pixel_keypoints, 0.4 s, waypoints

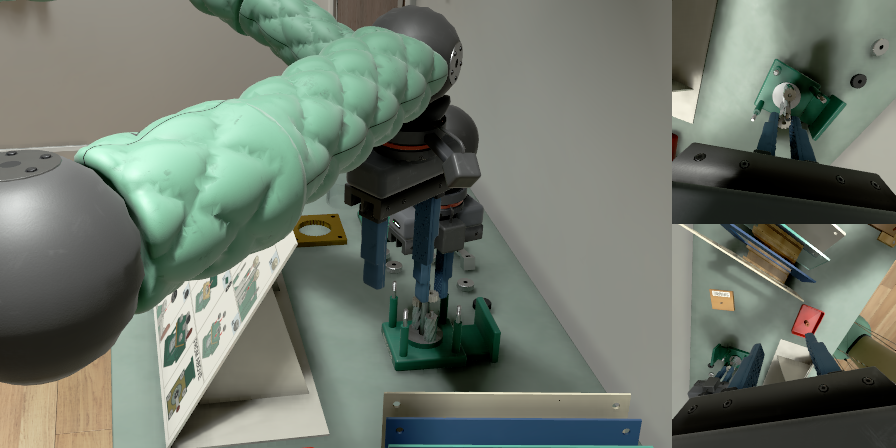R 61 37 1079, -3 88 47, -72 31 -63, 58. L 123 84 1443, -2 89 46, 91 -18 38, 17. Camera 845, 2 -89 -46

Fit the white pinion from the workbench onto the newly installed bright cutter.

R569386500 L600482503604601502583609504
